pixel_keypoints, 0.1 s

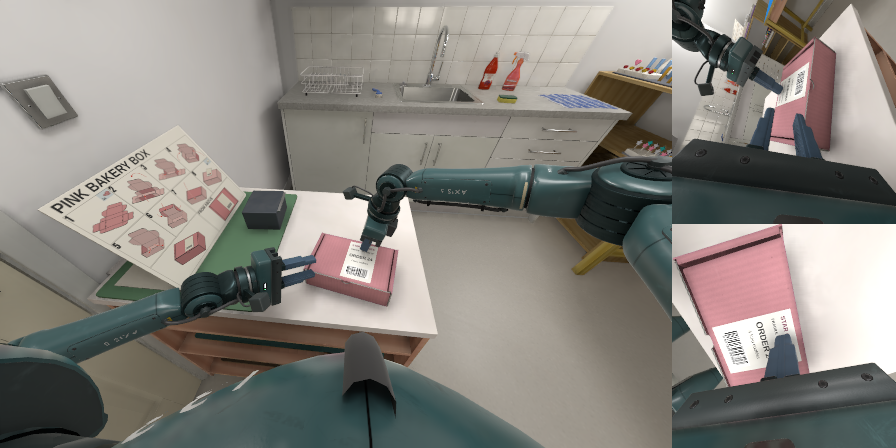R 77 58 594, -19 67 72, 30 -66 69, 0. L -61 97 505, 83 -13 54, -11 91 39, 28. Base. Head 6 43. Camera 534, 0 -73 -69

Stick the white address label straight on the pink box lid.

R543482494527534495529526495 L404573502460569502461541504 B500500500
